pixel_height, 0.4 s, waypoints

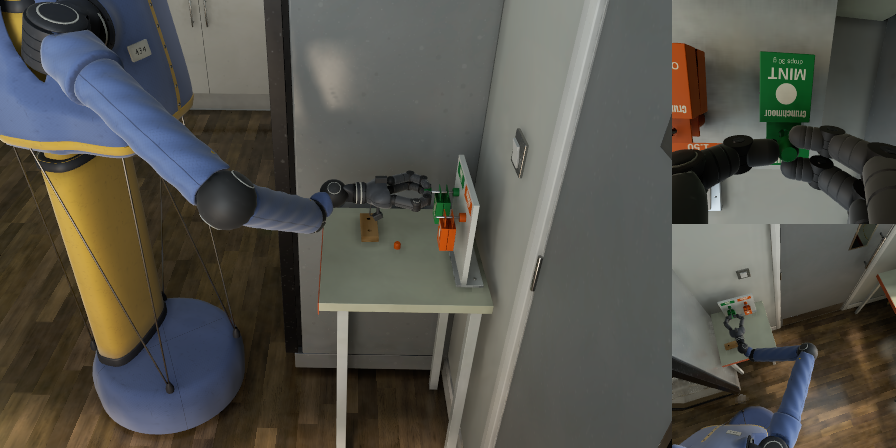R 260 893 1405, 100 1 6, -6 0 100, 3, tips 0 -15 157, 15 14 160, -15 8 158. Base. Camera 1073, 0 58 81, 100 0 0

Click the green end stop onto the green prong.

R429191180500498500497t500510495i500486491m500496498 B500500500
